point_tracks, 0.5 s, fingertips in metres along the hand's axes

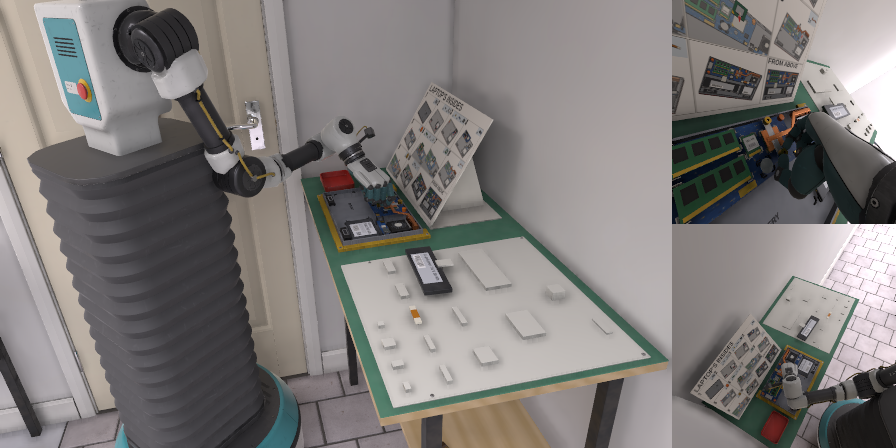R 113 -45 1426, 10 89 44, 73 24 -64, 1, tips 17 36 106, 19 59 107, 7 45 62, -10 43 56, -22 42 51. Base. Camera 642, -7 -89 -46
0: (374.5, 163.6, 1.373)
1: (374.4, 205.2, 1.432)
2: (380.5, 206.9, 1.419)
3 thumb: (0.017, 0.036, 0.106)
4 index: (0.019, 0.059, 0.107)
5 middle: (0.007, 0.045, 0.062)
6 ring: (-0.010, 0.043, 0.056)
7 little: (-0.022, 0.042, 0.051)
base: (0.000, 0.000, 0.000)

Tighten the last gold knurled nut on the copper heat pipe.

0: (374.8, 163.2, 1.375)
1: (374.0, 204.7, 1.435)
2: (381.7, 206.7, 1.419)
3 thumb: (0.017, 0.032, 0.106)
4 index: (0.019, 0.062, 0.107)
5 middle: (0.007, 0.044, 0.066)
6 ring: (-0.010, 0.042, 0.058)
7 little: (-0.021, 0.041, 0.051)
